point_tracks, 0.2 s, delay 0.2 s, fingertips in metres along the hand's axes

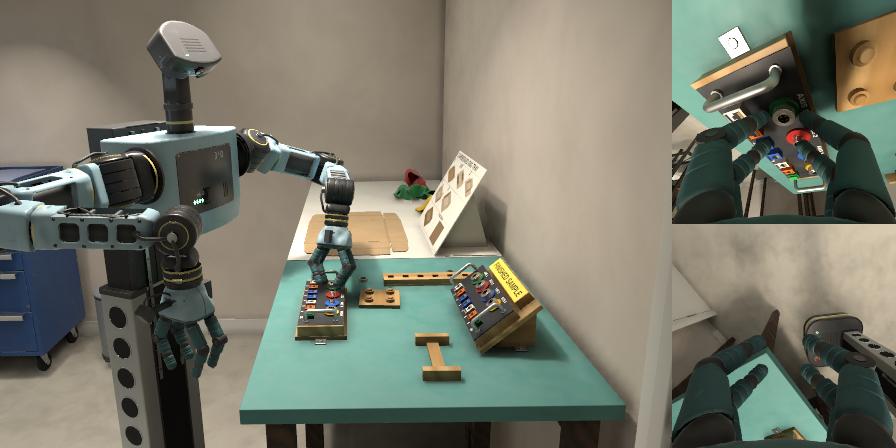R -235 222 933, 3 97 26, -85 -11 51, 38, tips 18 -27 131, 19 27 131, -19 26 131, -19 -26 131. L -13 139 1419, -10 99 -3, 91 8 -40, 30, tips 19 23 131, 19 -23 131, -19 -22 131, -19 22 131. Base. Camera 561, -3 -97 -26
0: (183.7, 290.4, 0.902)
1: (203.7, 363.7, 0.919)
2: (178.2, 355.3, 0.948)
3 thumb: (0.018, -0.027, 0.131)
4 index: (0.019, 0.027, 0.131)
5 middle: (-0.019, 0.026, 0.131)
6 ring: (-0.019, -0.026, 0.131)
10: (334.5, 230.9, 1.423)
11: (339.0, 280.4, 1.409)
12: (320.6, 278.0, 1.429)
13 thumb: (0.019, 0.023, 0.131)
14 index: (0.019, -0.023, 0.131)
15 middle: (-0.019, -0.022, 0.131)
16 ring: (-0.019, 0.022, 0.131)
base: (0.000, 0.000, 0.000)

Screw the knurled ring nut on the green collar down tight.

0: (183.6, 290.4, 0.902)
1: (203.7, 363.7, 0.918)
2: (178.1, 355.3, 0.948)
4 index: (0.019, 0.028, 0.131)
5 middle: (-0.019, 0.027, 0.131)
10: (326.3, 232.4, 1.424)
11: (342.8, 278.3, 1.430)
12: (327.9, 281.7, 1.410)
13 thumb: (0.019, 0.019, 0.131)
14 index: (0.019, -0.019, 0.131)
15 middle: (-0.019, -0.018, 0.131)
16 ring: (-0.019, 0.019, 0.131)
